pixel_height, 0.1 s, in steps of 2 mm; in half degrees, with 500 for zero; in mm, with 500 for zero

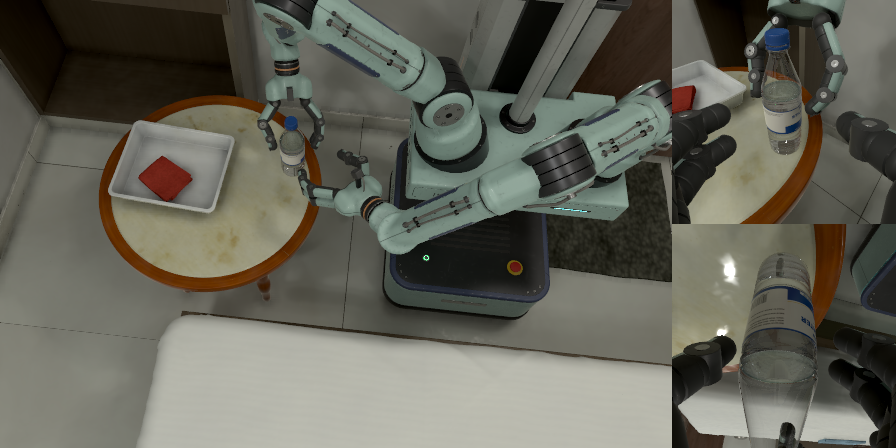R -57 1258 827, 8 83 -55, 99 0 13, 82, tips 0 -53 176, 15 52 178, -15 52 178. L 22 1205 718, -57 34 75, 80 0 60, 89, tips 0 57 176, 15 -55 178, -15 -55 178. Camera 1892, 4 90 43, 100 -4 0

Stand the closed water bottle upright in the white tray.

R292140317500500500491t500505500i500495500m500495500 L324167344500500500501t500500500i500499500m500500500
